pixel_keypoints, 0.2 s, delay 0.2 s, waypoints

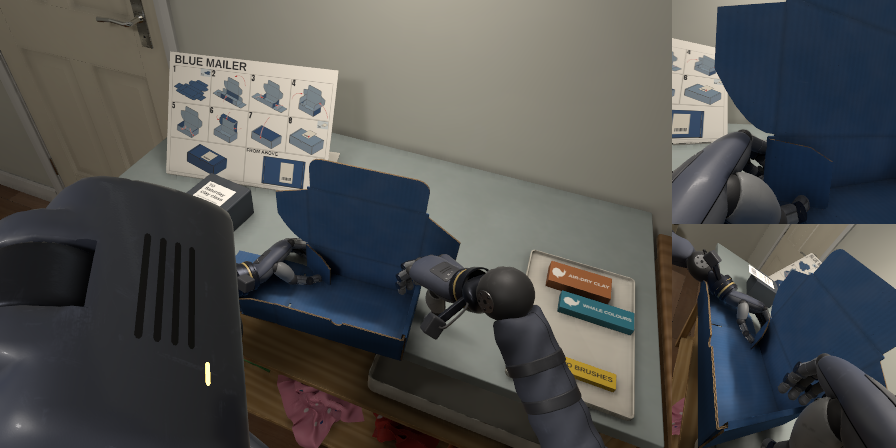R 140 135 853, -8 57 81, -53 -72 45, 52, tips 15 13 124, 21 80 126, 4 81 125, -12 81 122, -28 82 109. L -40 93 1035, 83 35 43, -25 93 -27, 32, tips 25 -27 123, 21 -76 125, 4 -72 126, -12 -71 122, -27 -73 109. Base. Camera 1601, 1 -72 -69

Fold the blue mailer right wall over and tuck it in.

R589592478577661490571596493t500500500i500500500m500500500r500500500l500500500 L431544508477593507485552509t490509501i500501500r500502500l499500500 B500500500
